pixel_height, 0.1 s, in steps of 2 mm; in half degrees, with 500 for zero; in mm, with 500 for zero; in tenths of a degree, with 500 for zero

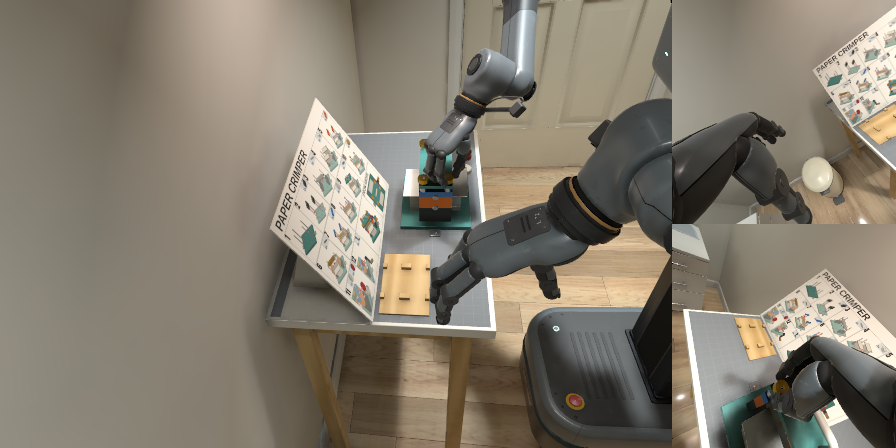R 152 667 805, 1 100 0, -88 1 -48, 17, tips 17 30 123, 25 64 125, 6 63 125, -14 43 57. L 120 451 335, 0 100 1, 100 0 -9, 96, tips 17 13 122, 29 -106 123, 6 -107 125, -18 -107 121. Base. Camera 1609, -9 69 72, 99 14 0

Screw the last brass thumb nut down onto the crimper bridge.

R447174471500552501485t501511497i499493498m500493497r500500500 L494288579500500500500 B500500500
